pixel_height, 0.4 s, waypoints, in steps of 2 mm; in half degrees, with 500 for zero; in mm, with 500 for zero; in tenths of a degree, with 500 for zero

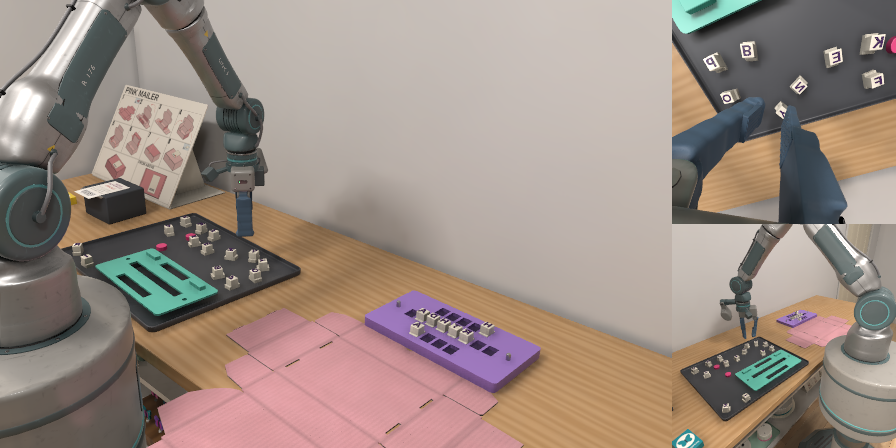R -189 526 1237, 0 100 -1, -14 1 99, 25. Base. Camera 1371, 1 38 92, 100 -2 0

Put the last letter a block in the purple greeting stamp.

R198211422500472501500
